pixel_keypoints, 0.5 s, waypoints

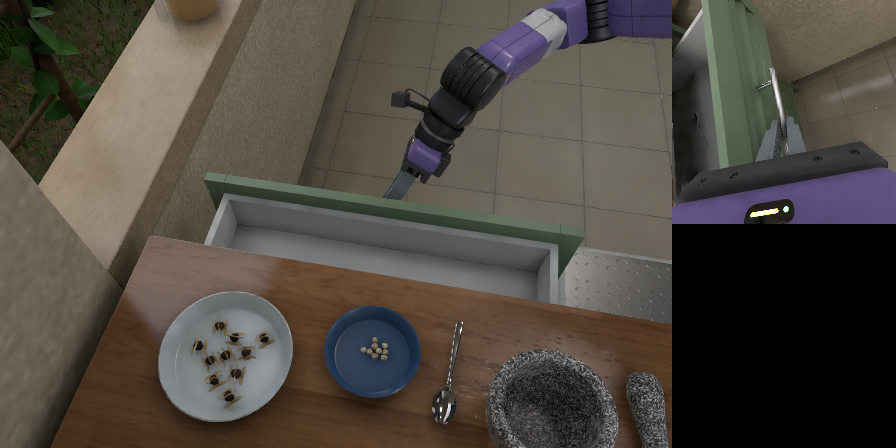R 90 -33 979, -45 71 53, 21 -50 84, 12. Camera 837, -5 -55 -84

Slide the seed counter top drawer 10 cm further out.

R586384495548473488552453503
